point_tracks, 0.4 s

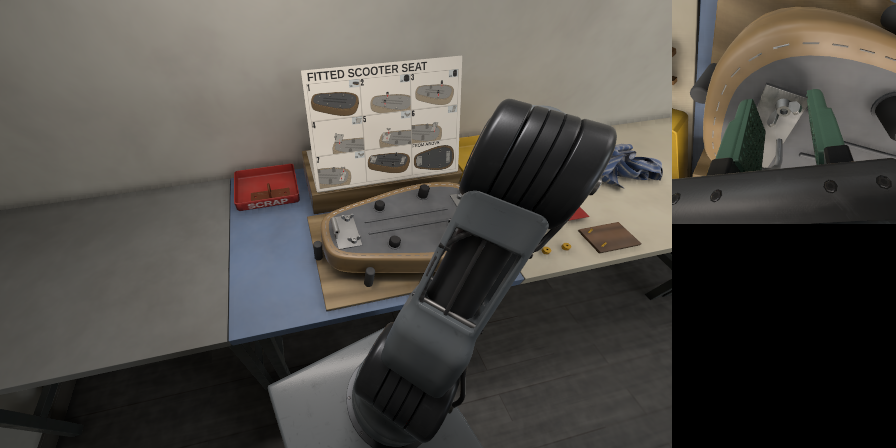R 343 -15 707, 0 64 77, -71 53 -45, 38. Base. Camera 647, 0 -64 -77
0: (501.8, 178.2, 0.615)
1: (485.9, 210.4, 0.720)
2: (473.8, 223.3, 0.694)
base: (0.000, 0.000, 0.000)

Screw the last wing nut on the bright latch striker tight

0: (502.0, 177.9, 0.616)
1: (474.8, 207.5, 0.726)
2: (485.4, 225.8, 0.689)
